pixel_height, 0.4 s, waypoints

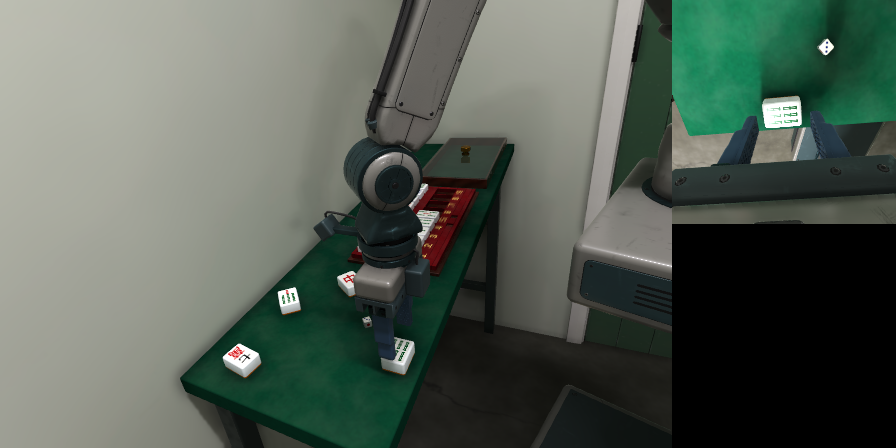R 28 370 406, 0 100 0, 47 0 88, 56. Camera 421, -6 44 90, 99 14 0

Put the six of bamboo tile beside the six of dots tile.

R396347025499499500500
